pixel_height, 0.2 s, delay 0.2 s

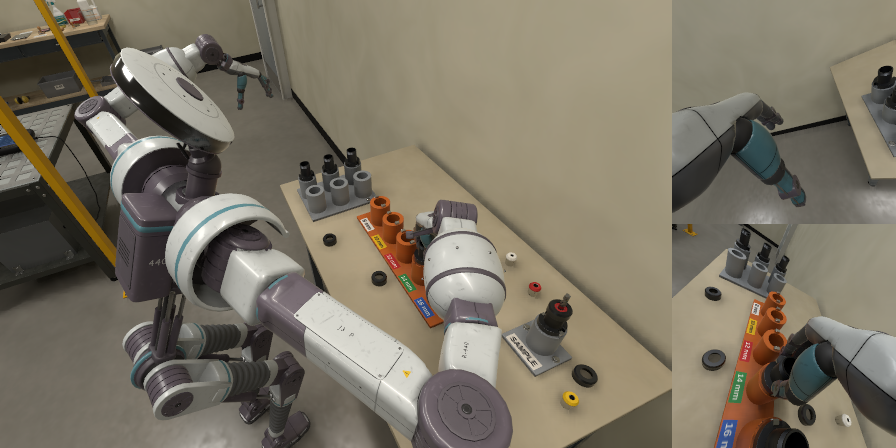R 185 785 714, 0 100 1, -5 -1 100, 30, tips 24 32 153, 34 83 154, 9 82 154. L -393 586 1424, 0 100 0, -75 0 -66, 119, tips 22 14 152, 30 -130 154, 6 -130 154. Camera 916, -7 68 73, 99 10 0

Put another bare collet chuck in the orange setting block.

R424248131500511501485t499529491i498485495m500488495 L254098330500500500500
